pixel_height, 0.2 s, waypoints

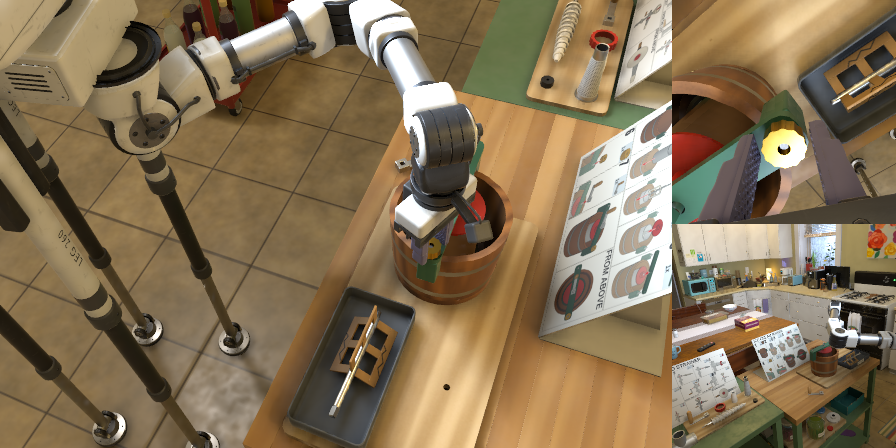R 95 767 516, 0 100 0, -72 0 -69, 37. Camera 987, -4 81 59, 100 5 0

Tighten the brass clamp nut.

R430245220500443500500
